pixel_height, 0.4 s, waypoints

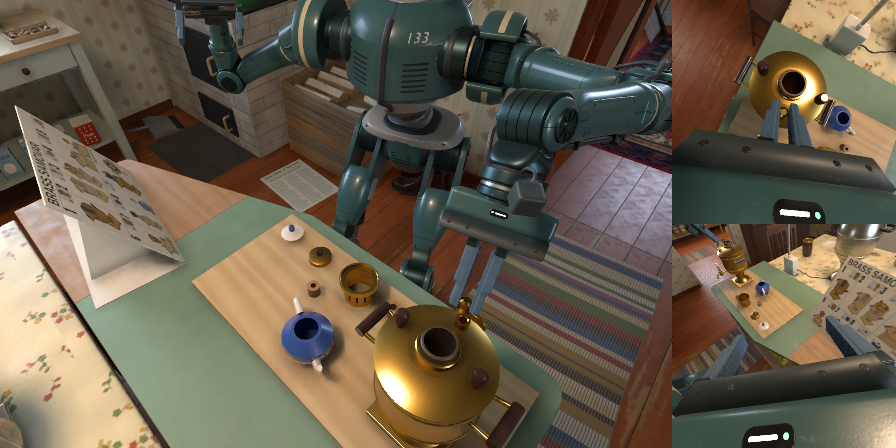R -283 309 884, 11 46 -88, -97 -13 -19, 110. L 136 395 263, -30 81 -50, -86 0 51, 13. Base. Camera 672, -3 71 70, 100 4 0

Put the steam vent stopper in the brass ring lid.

L468301273500500500495 B500500500
